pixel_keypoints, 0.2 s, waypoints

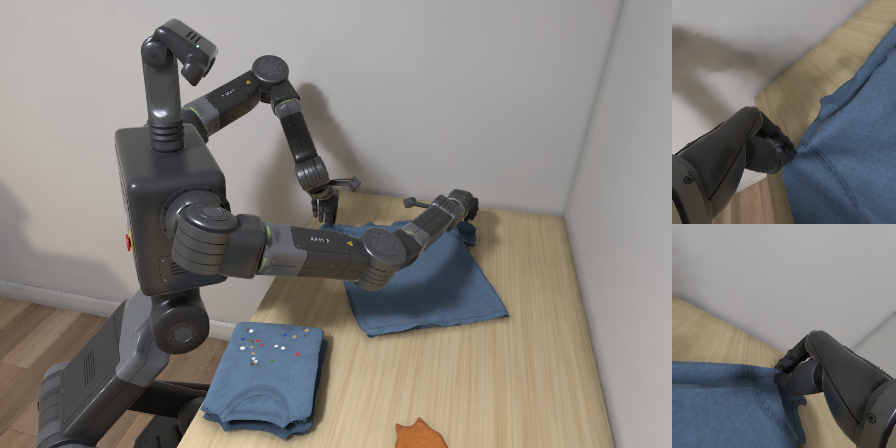R 338 -20 1420, 24 49 84, 41 -83 37, 0, tips 16 39 125, 22 51 126, 6 49 126, -13 47 121, -28 49 109. L -15 -10 1408, 2 84 54, -23 53 -82, 0, tips 15 -36 125, 21 -50 125, 4 -47 126, -13 -47 122, -28 -49 109. Base. Camera 791, -1 -84 -54

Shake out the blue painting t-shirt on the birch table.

R616454506616492505619483505t505539479i497478490m499488493r500500500l500500500 L493437505493496505495490505t505461480i498522489m501512493r500500500l500500500 B500500500
